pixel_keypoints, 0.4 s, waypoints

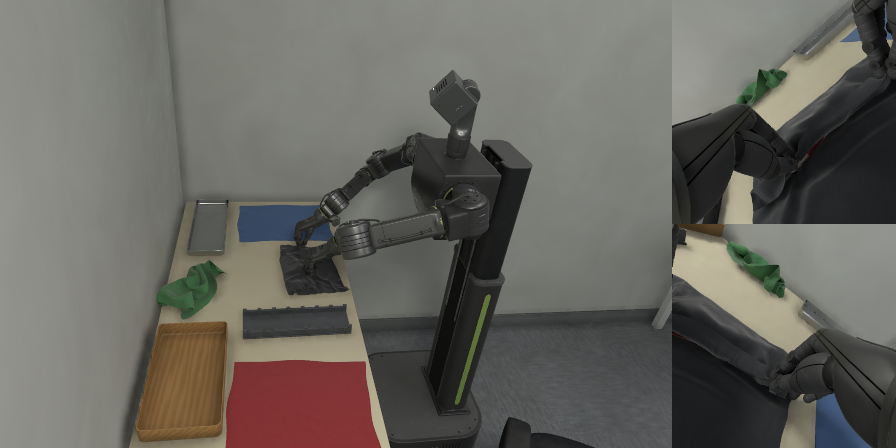R -124 77 1835, -21 91 37, -96 -12 -24, 0, tips 13 34 106, 19 43 106, 5 42 107, -11 38 102, -23 40 92. L -86 152 1713, -27 80 53, 96 15 26, 0, tips 11 -32 105, 14 -43 105, 3 -40 106, -11 -38 102, -23 -40 92. Base. Camera 1069, 7 -85 -52

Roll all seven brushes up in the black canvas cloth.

R475486502470532502464530501t502528488i496484493m500490495r500500500l500500500 L484525501477567501471566501t504479491i502512495m502507496r500499500l500499500 B500500500
